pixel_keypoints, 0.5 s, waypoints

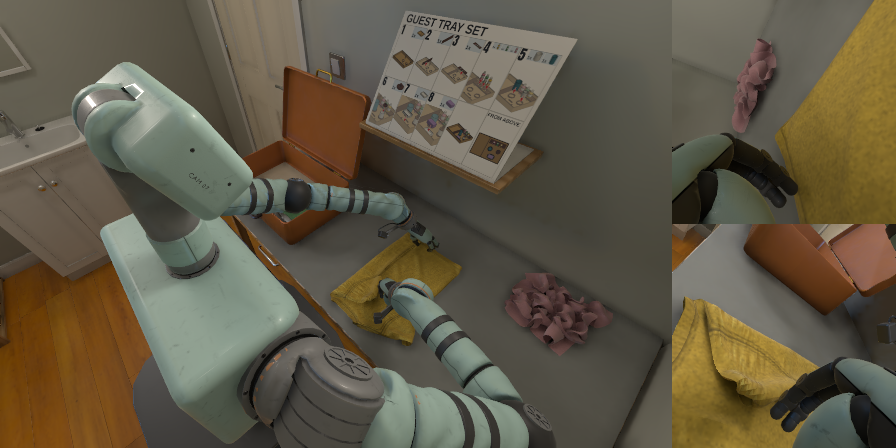R 140 217 868, 5 67 74, -23 -71 66, 27, tips 12 19 104, 18 59 105, 3 59 105. L 285 72 1009, 28 47 83, -82 -33 46, 27, tips 13 -19 104, 18 -59 105, 3 -60 105. Base. Camera 836, -7 -69 -72

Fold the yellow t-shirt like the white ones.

R564566458565618456557592465t500499500i500501500m500501500 L583496475576522476593530471t500502500i500499500m500499500 B500500500
